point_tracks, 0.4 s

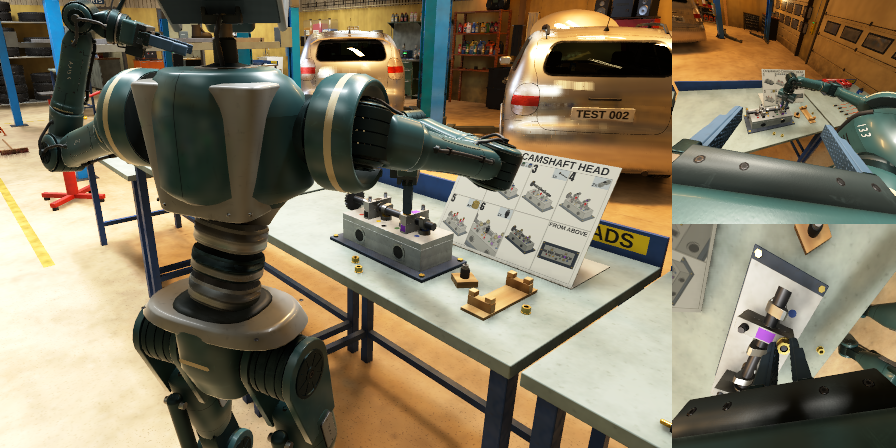R 179 -42 1263, 1 94 35, -22 34 -91, 16. L -330 -380 1094, 94 23 26, 17 34 -92, 110. Base. Camera 554, -1 -94 -35
0: (408.5, 159.3, 1.221)
1: (407.1, 204.1, 1.279)
2: (405.8, 208.6, 1.246)
10: (125.3, 29.8, 1.063)
11: (179.7, 48.6, 1.034)
12: (186.2, 47.3, 1.154)
base: (0.000, 0.000, 0.000)

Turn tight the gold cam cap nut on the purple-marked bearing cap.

0: (408.6, 159.3, 1.221)
1: (407.5, 203.2, 1.286)
2: (405.6, 209.5, 1.239)
